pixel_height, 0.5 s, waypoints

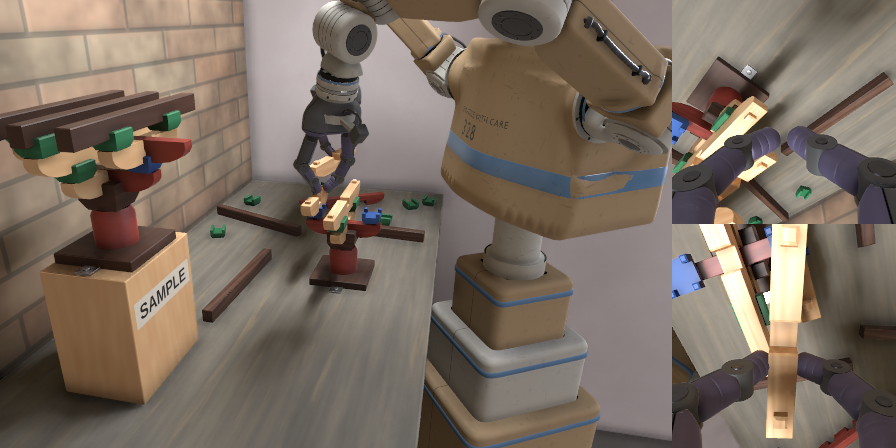R 6 255 1017, 0 100 0, -84 0 54, 12, tips 0 -15 145, 0 13 146. L -19 250 791, -13 97 22, -86 0 -52, 4, tips 0 10 146, 0 -10 147. Base. Camera 487, 0 37 93, 100 -1 0

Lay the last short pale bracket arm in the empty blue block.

R369168217500465500489t500525487i500463476 L322184237500500500499t500500500i500500500 B500500500
